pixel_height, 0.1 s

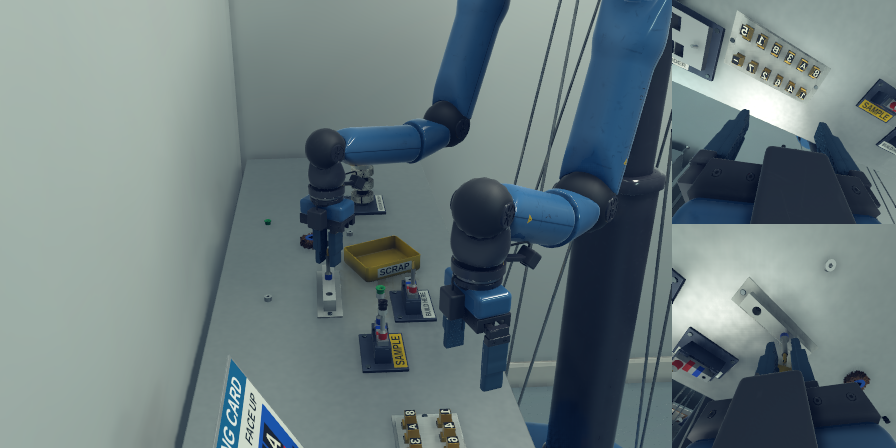R -28 659 1274, 0 100 0, -85 0 52, 22. L 173 586 827, 0 100 0, -33 0 94, 94. Base. Camera 735, -1 42 91, 100 2 0

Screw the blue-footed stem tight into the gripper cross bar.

R327261066500500500500 L471357149 B500500500
